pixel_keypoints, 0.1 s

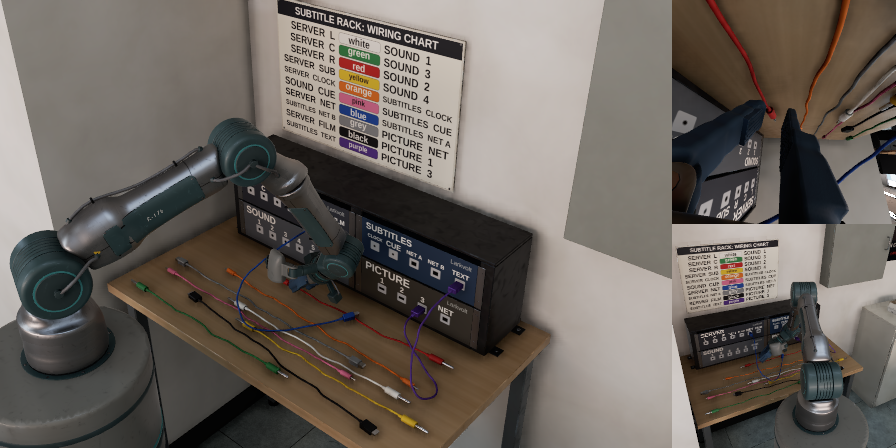R -99 150 1910, -46 32 83, -84 14 -53, 24. Base. Camera 1170, -1 -85 -52

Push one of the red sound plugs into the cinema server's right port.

R478569514463580514448584514 B500500500
